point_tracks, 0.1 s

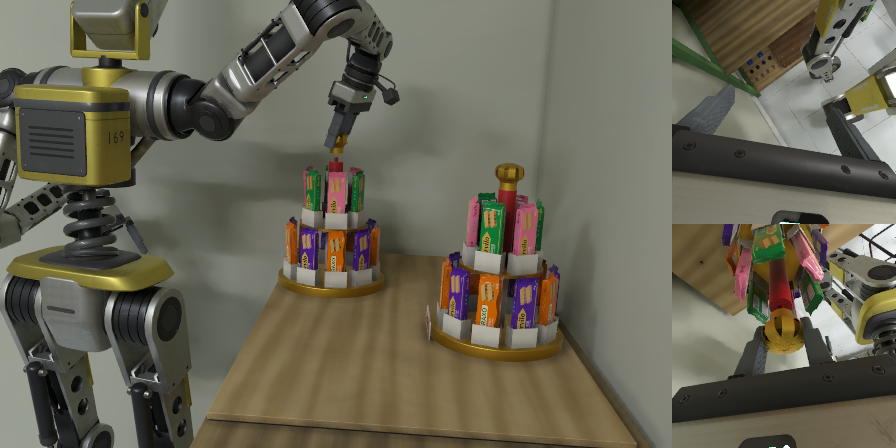R 0 -168 1455, -35 87 33, -42 17 -89, 39. L -489 84 1618, 54 84 -8, -72 42 -55, 110. Base. Camera 1292, 4 -98 -20
0: (356.1, 84.8, 1.414)
1: (340.8, 139.2, 1.481)
2: (328.6, 141.2, 1.428)
10: (91.4, 215.9, 1.627)
11: (92.5, 273.4, 1.582)
12: (143.7, 247.8, 1.654)
base: (0.000, 0.000, 0.000)

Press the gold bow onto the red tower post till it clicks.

0: (355.4, 87.1, 1.415)
1: (340.3, 141.7, 1.480)
2: (328.9, 143.6, 1.431)
10: (91.5, 215.9, 1.627)
11: (92.6, 273.3, 1.582)
12: (143.7, 247.8, 1.654)
